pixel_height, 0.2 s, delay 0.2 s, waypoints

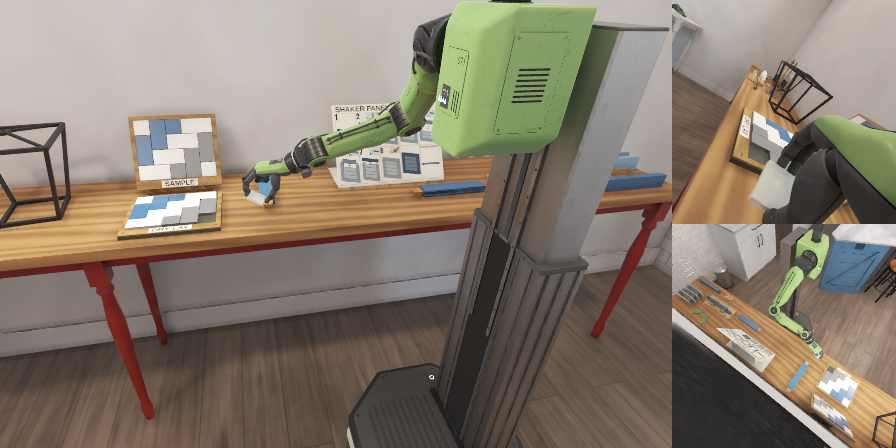R -225 537 1075, -40 92 2, -92 -40 3, 45, tips 15 17 124, 23 77 125, 7 77 125, -10 43 56. Base. Camera 628, 1 51 86, 100 -2 0

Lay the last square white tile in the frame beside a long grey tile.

R257194091500500500485t501515498i500492499m500494499r500499501 B511500478
